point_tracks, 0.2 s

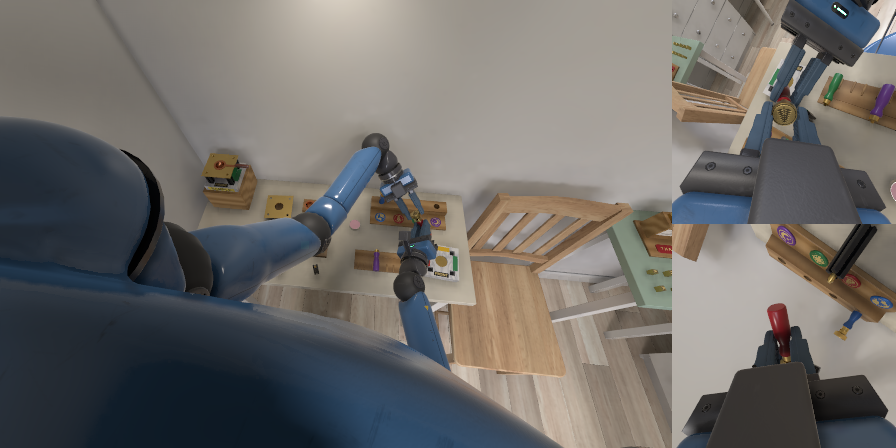R 257 7 809, 36 -66 66, -73 25 64, 18. L 232 -35 800, 56 78 29, -81 43 40, 29. Base. Camera 1644, 0 -47 -88
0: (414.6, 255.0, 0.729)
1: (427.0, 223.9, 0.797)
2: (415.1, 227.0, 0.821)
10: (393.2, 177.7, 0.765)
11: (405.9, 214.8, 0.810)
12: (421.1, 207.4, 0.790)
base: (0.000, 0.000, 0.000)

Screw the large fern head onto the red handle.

0: (414.6, 255.1, 0.729)
1: (424.2, 224.8, 0.803)
2: (418.0, 226.4, 0.815)
10: (392.8, 177.8, 0.766)
11: (403.3, 216.0, 0.813)
12: (423.1, 206.2, 0.788)
